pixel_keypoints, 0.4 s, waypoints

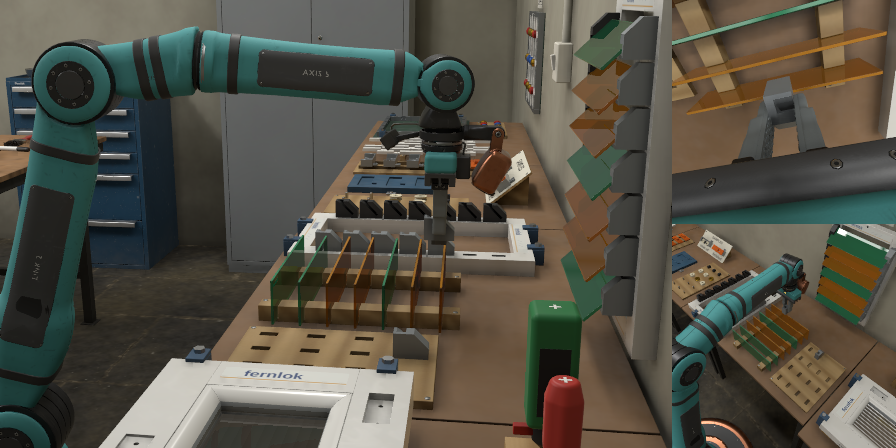R 165 1 1340, 0 97 25, 15 -25 96, 21. Base. Camera 483, -1 -97 -26

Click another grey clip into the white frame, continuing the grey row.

R634378615631480622631476605 B500500500
